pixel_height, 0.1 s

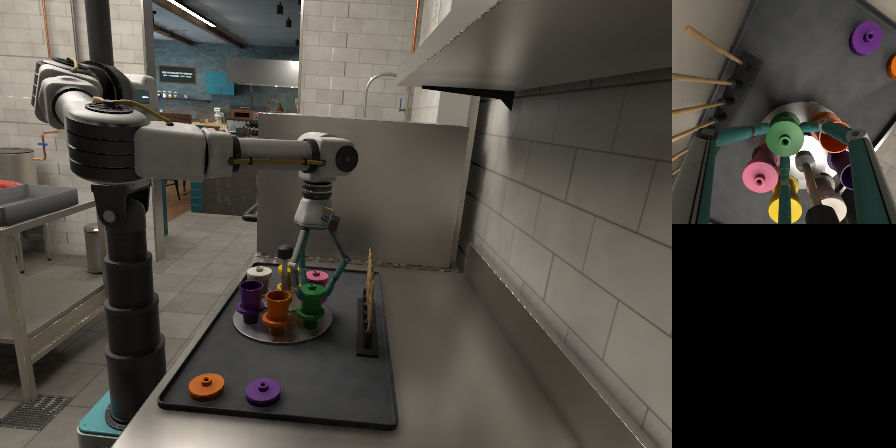R -27 366 788, 1 100 -1, -100 1 6, 49, tips 0 -30 198, 28 17 199, -26 17 198. Base. Camera 462, 2 26 96, 100 -6 0

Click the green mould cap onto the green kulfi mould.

R311291093500500501485t500534489i457475482m541473483 B500500500
